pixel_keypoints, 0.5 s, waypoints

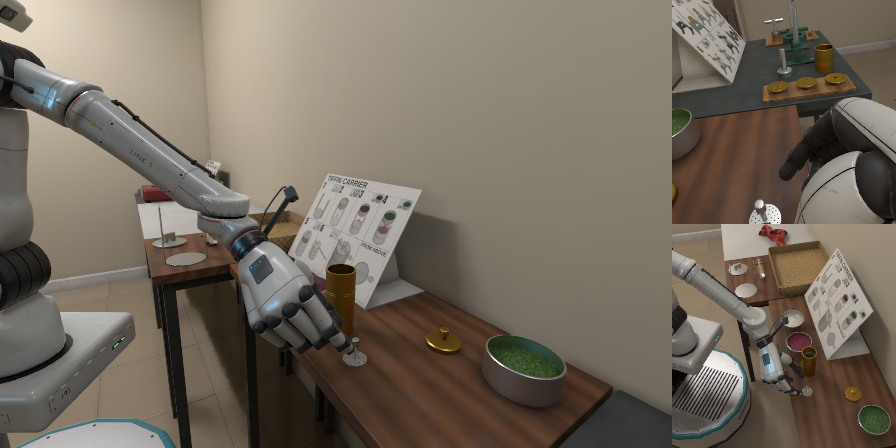R 5 178 539, 63 71 32, 21 24 -95, 32, tips 21 29 177, 21 104 178, 9 62 105, -14 57 94, -30 55 84. Camera 1145, 3 -97 -24

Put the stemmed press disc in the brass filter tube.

R469602522513661502518677540t500514500i501485499m499500500r500500501l500500501
